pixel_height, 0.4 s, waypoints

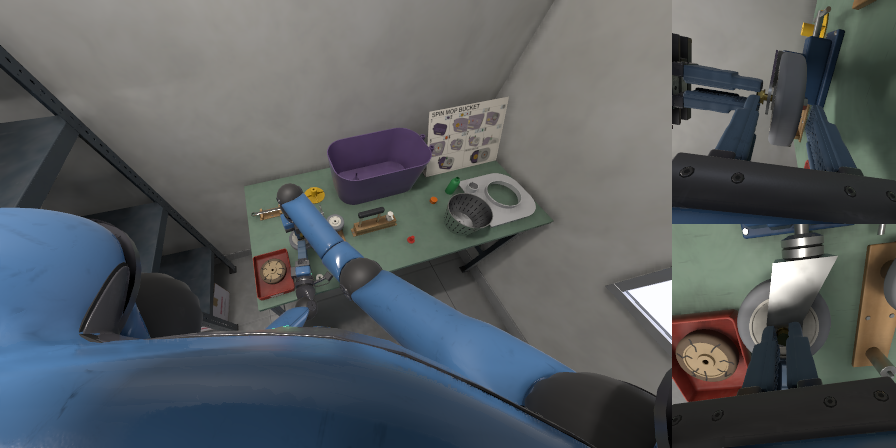R -133 737 409, 0 100 0, 93 0 36, 12. L -128 774 370, -14 0 99, 0 100 0, 47. Base. Camera 853, 0 85 52, 100 0 0

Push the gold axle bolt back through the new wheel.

R300233115500583501488 L299254089496500494485 B500500500
